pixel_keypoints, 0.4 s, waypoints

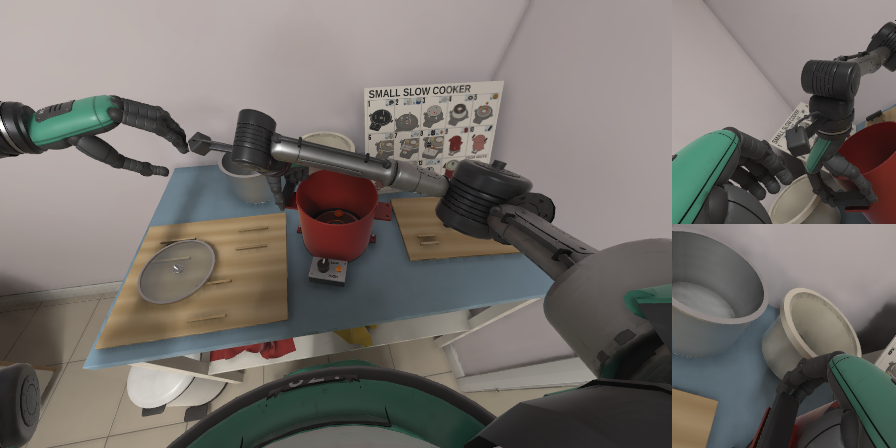R -114 -75 522, -2 61 79, 15 -78 61, 66, tips 15 6 125, 24 87 125, 6 87 125, -10 43 56, -22 42 51. L -271 -108 365, 50 28 82, -72 66 22, 40, tips 15 -19 124, 20 -74 125, 4 -74 125, -12 -75 122, -27 -77 109. Base. Head -9 48. Camera 515, 1 -62 -79

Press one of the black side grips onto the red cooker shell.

R442389516447471522455439504t502532496i499483499m500482497r500499500l500500500 L223321500323421501345377498t500501500i500501500r500500500l500500500 B500500500
